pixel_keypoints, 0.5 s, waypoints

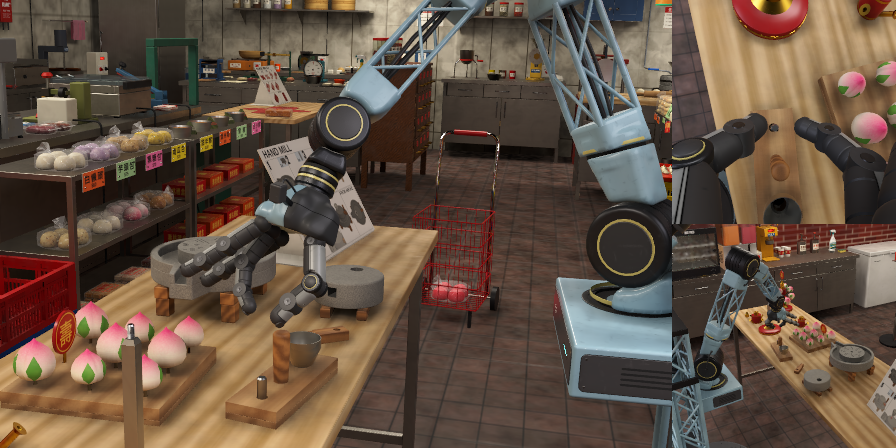R -100 112 1178, -38 90 -22, -85 -24 46, 27, tips 0 -29 175, 30 121 161, 0 21 177, -30 124 157. Camera 539, 3 -97 -22

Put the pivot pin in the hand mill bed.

R455520506444645505413633505t500501500i500505495m500505501r500500500
